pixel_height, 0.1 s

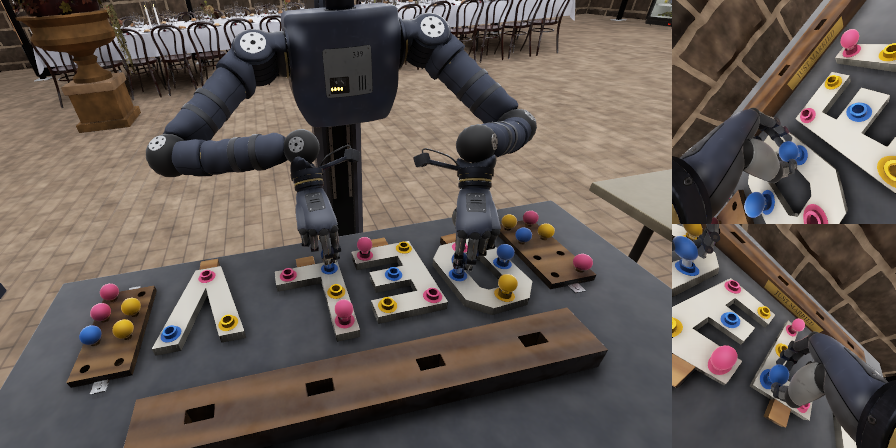R -47 486 597, 0 100 0, 26 0 -97, 26, tips 15 26 124, 24 67 126, 6 66 125, -10 42 59, -21 41 54. L 220 484 560, 0 100 0, 16 0 99, 27, tips 15 -25 125, 24 -66 126, 6 -67 126, -10 -41 64, -22 -40 58. Base. Camera 553, -3 57 82, 100 6 0

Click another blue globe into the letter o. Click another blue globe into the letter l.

R327252063500500500485t501507499i499495499m500499500r500500499l500500501 L459258064500500500496t500498500i500501500m500502499r500500500l500500500 B500500500
